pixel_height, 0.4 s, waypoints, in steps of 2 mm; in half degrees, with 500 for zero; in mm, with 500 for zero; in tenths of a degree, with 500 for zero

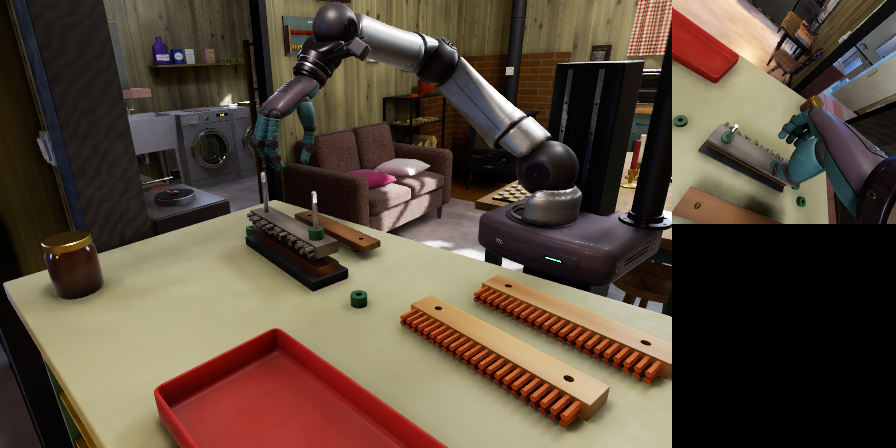R -83 150 719, 0 100 0, -81 0 -59, 37, tips 15 21 124, 21 73 126, 4 73 125, -12 73 122, -28 75 109. Base. Camera 1294, -1 35 94, 100 4 0

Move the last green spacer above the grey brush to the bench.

R313187555500500500500t500500500i500501500m500500500r500500500l500500500 B500500500
